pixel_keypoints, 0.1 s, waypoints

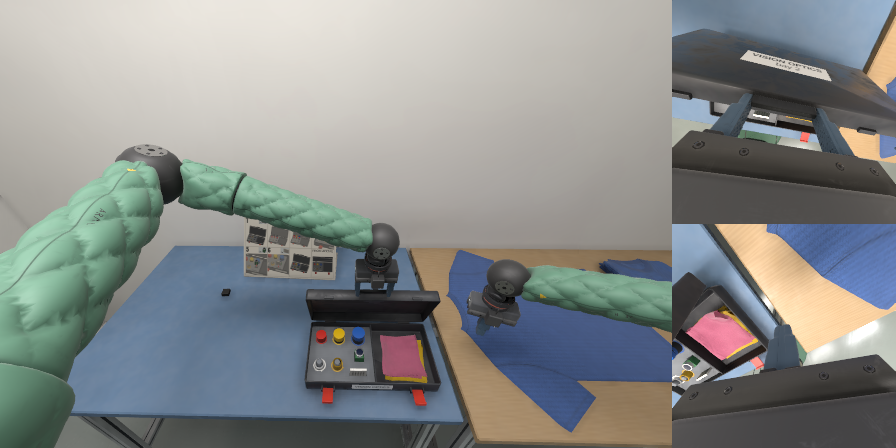R 414 303 715, 0 83 55, 93 20 -30, 0. L 109 199 735, 1 76 65, 100 1 -2, 80. Base. Camera 837, 0 -83 -55

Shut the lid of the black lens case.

R657616498639654500646658500 L541581458552616473521614473 B500500500
